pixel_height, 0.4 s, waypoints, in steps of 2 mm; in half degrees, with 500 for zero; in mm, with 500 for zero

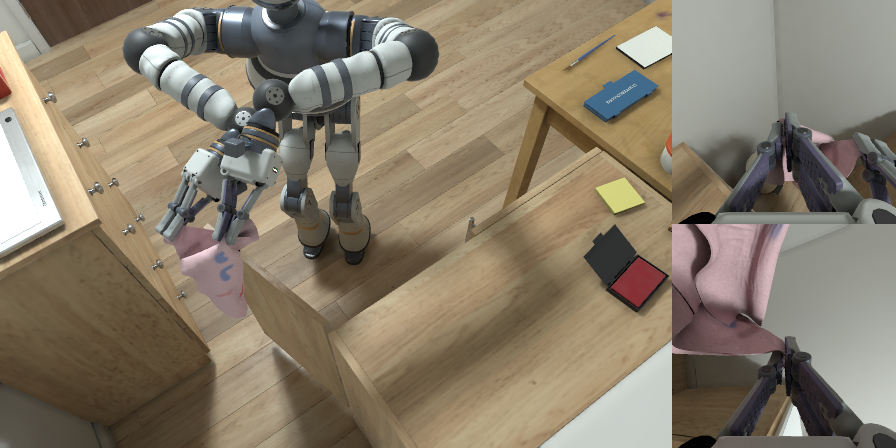R -363 771 488, -57 23 -79, -33 -94 -3, 1. L -245 725 447, -35 41 -84, -92 0 39, 3. Camera 1866, -8 84 53, 100 10 0

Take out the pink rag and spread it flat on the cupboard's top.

R165214574533481543499 L249248549501515499502
